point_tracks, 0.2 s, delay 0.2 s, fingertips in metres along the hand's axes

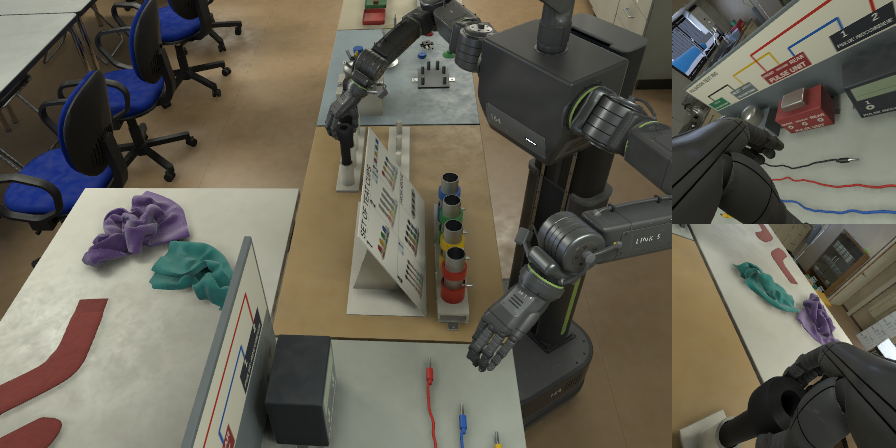R 25 -260 1687, 7 74 67, -91 33 -26, 44, tips 12 12 104, 18 68 105, 3 70 105, -11 64 103, -23 66 92. L 255 185 934, 8 73 67, 86 -39 32, 81, tips 13 10 103, 18 -89 104, 3 -90 105, -11 -90 102, -24 -88 86. Base. Camera 1140, -8 -74 -67
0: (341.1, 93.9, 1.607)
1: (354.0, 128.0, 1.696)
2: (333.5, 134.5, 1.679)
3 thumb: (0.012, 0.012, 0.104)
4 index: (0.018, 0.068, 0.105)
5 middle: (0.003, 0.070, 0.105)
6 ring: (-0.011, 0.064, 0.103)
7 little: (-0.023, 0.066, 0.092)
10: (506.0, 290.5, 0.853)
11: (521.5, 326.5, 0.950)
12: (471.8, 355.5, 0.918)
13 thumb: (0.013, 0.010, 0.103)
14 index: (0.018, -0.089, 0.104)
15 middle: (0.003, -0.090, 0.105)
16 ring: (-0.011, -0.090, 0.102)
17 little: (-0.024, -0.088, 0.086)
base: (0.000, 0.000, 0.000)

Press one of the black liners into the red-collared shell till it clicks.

0: (340.5, 90.2, 1.599)
1: (350.1, 125.5, 1.685)
2: (336.5, 130.2, 1.673)
3 thumb: (0.015, 0.041, 0.097)
4 index: (0.017, 0.048, 0.101)
5 middle: (0.004, 0.056, 0.102)
6 ring: (-0.011, 0.060, 0.103)
7 little: (-0.023, 0.062, 0.092)
10: (505.5, 290.8, 0.853)
11: (521.0, 326.9, 0.950)
12: (471.4, 355.8, 0.918)
